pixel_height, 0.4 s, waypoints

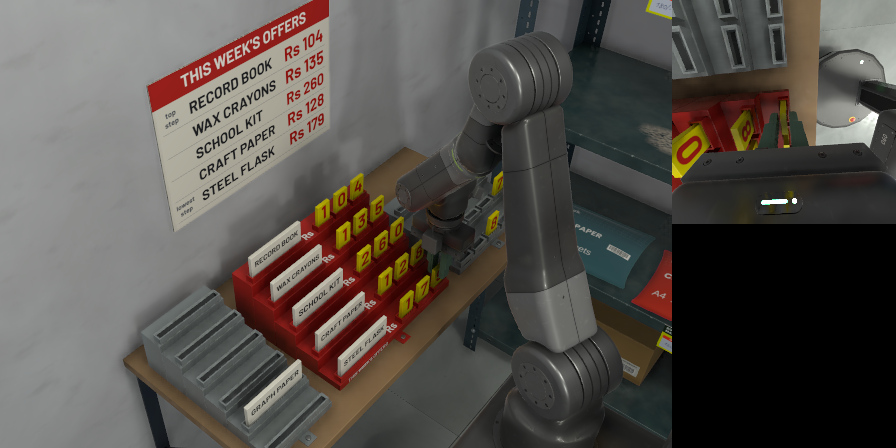R 196 1065 1065, 0 100 0, 76 0 -65, 15. Base. Camera 1129, 0 67 75, 100 0 0

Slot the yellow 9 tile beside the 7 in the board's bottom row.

R438265071500500500507 B500500500
